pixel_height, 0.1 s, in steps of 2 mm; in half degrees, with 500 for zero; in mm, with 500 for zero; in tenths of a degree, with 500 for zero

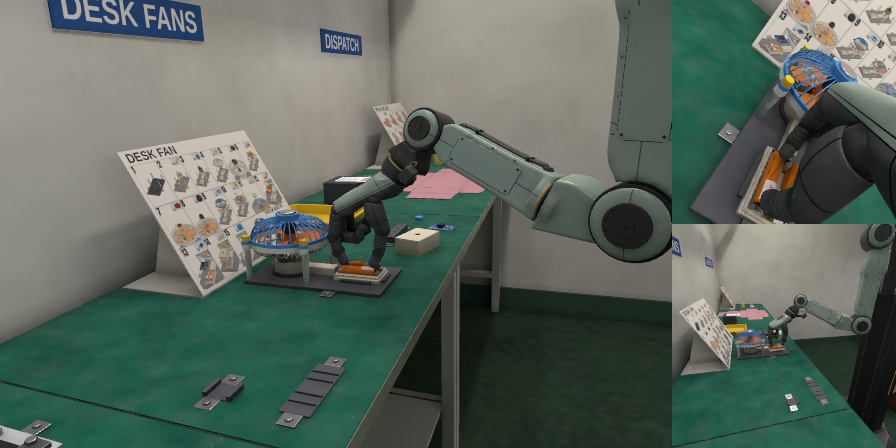R 23 305 917, -4 100 1, -93 -4 37, 24, tips 19 26 149, 20 84 150, 8 52 89, -13 48 80. Base. Camera 1156, -1 25 97, 100 6 0

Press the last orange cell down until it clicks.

R357261421499500499497t501503499i500500500m500500500r500500499 B500500500
